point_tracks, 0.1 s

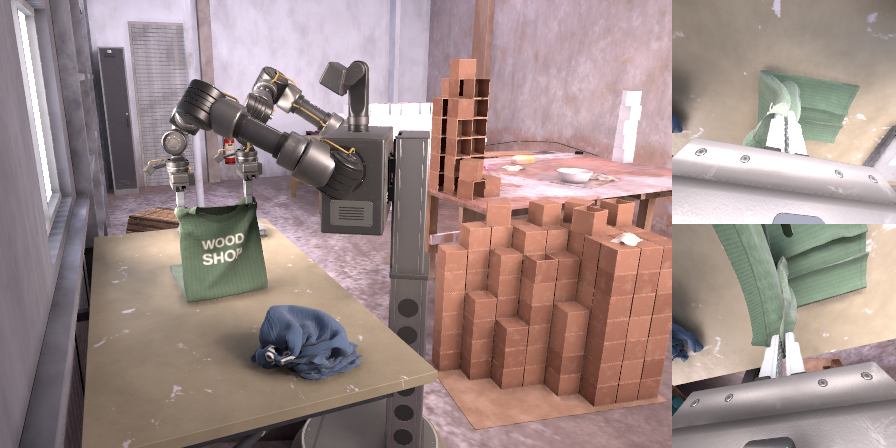R -276 -79 1657, 0 96 27, -36 -25 90, 7. L -468 -40 1587, 0 96 27, -36 -25 90, 2. Base. Camera 1467, 0 -96 -27
0: (245.7, 160.1, 1.625)
1: (248.4, 198.8, 1.645)
2: (246.6, 197.0, 1.669)
10: (177.1, 170.4, 1.555)
11: (180.1, 208.8, 1.597)
12: (180.8, 210.5, 1.577)
base: (0.000, 0.000, 0.000)

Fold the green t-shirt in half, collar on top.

0: (244.8, 160.5, 1.615)
1: (247.7, 199.5, 1.636)
2: (245.6, 197.6, 1.660)
10: (175.7, 171.2, 1.540)
11: (178.7, 210.0, 1.582)
12: (179.5, 211.6, 1.563)
base: (0.000, 0.000, -0.015)
